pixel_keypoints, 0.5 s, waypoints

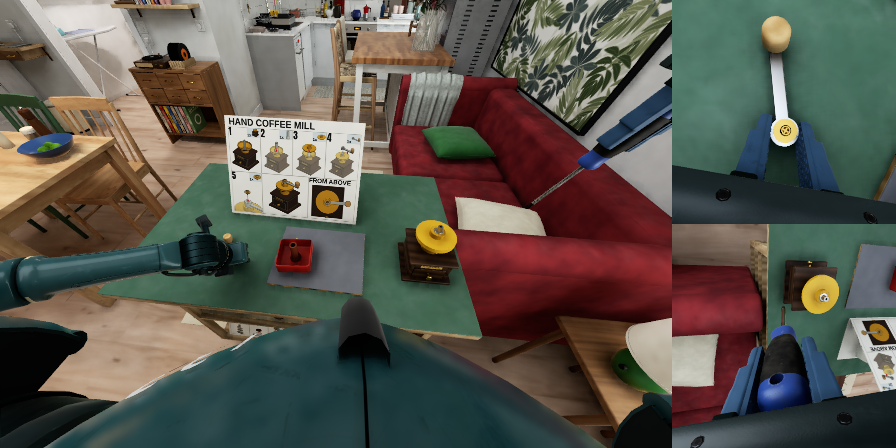R 395 -117 309, -23 55 81, -96 0 -27, 32. L -280 98 623, -12 22 97, 97 -18 16, 23. Base. Head 5 48. Camera 1394, 0 -67 -74

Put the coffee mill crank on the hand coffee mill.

R899210499788373485780371514 L378539472400545475393547480
